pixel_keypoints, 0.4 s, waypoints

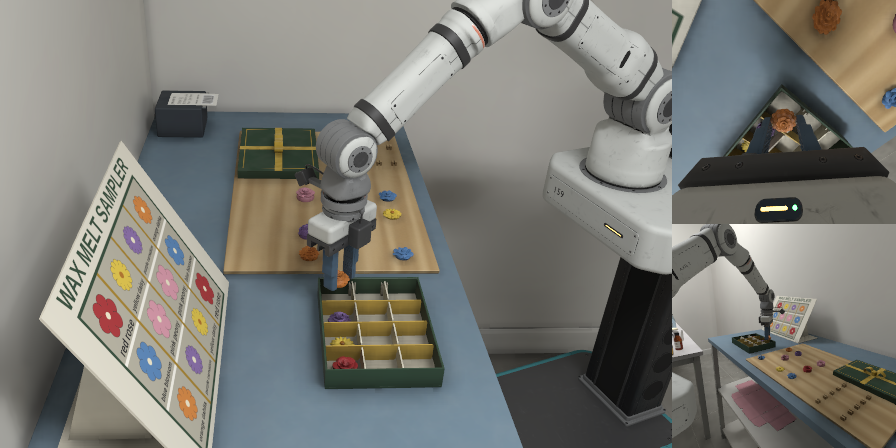R 6 83 1141, -4 85 52, 66 -37 66, 35. Base. Camera 721, 4 -86 -51

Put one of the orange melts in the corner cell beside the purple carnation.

R506481501493586502513567500
